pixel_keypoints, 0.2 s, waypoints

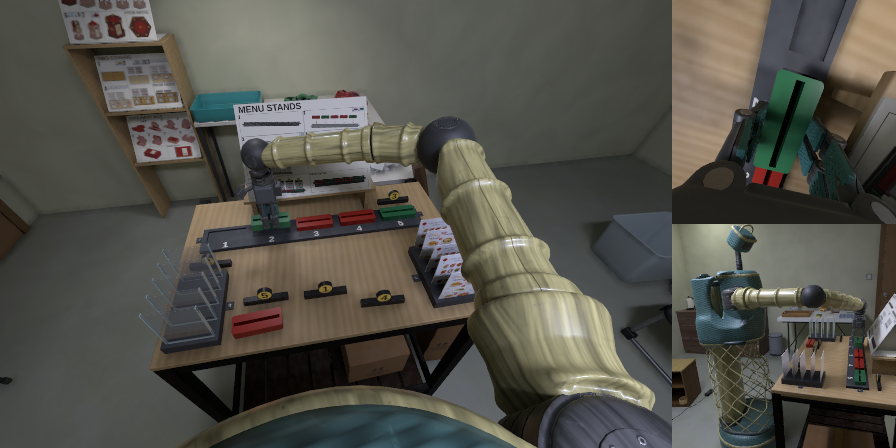R -215 -22 927, 0 73 69, -17 -68 72, 49. Base. Head -19 44. Camera 672, 0 -72 -69

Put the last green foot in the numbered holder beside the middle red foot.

R428450515434500520434484508
